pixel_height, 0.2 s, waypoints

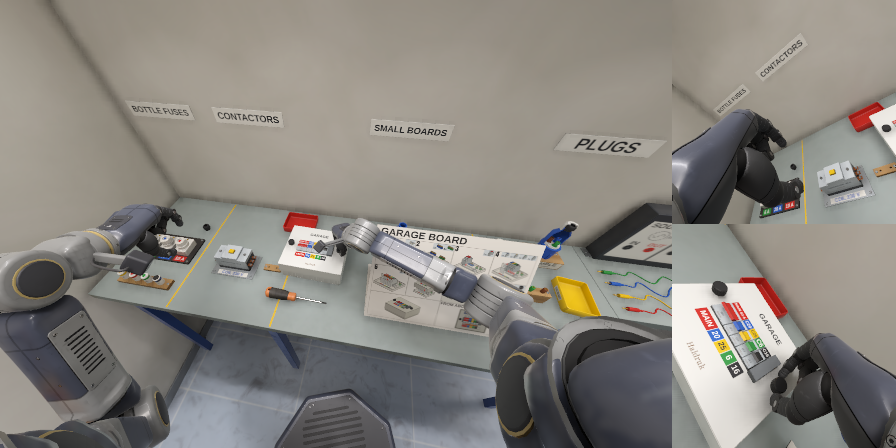R 13 627 455, -1 100 3, -31 -3 95, 12, tips 14 28 124, 16 65 125, 7 45 63, -10 41 57, -22 41 51. L -345 378 307, 0 92 39, 0 39 -92, 32, tips 15 -15 124, 15 -78 126, 7 -44 74, -10 -40 66, -22 -39 59. Base. Camera 725, 0 74 67, 100 0 0

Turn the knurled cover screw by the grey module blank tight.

R339248097500506500488t501506500i499498499m499498511r500499510l501498509 L174235346500501501501t500500500i500500500m500500500r500500500l501500500 B500500500
